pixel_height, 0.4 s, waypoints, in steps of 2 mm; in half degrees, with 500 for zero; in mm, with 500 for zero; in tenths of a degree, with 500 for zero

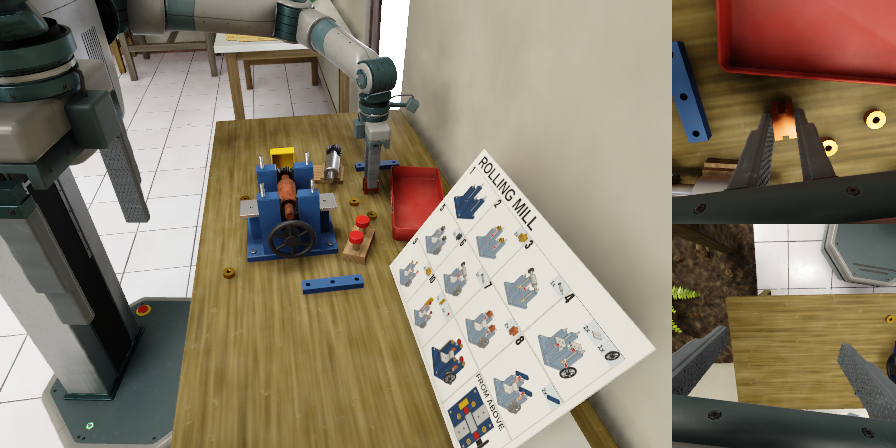R -219 286 315, 0 100 0, 2 0 100, 128. L 85 589 925, 0 100 0, 15 0 -99, 24. Base. Camera 1424, 0 62 79, 100 0 0

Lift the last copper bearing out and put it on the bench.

R108254569 L370179417500500500510 B500500500
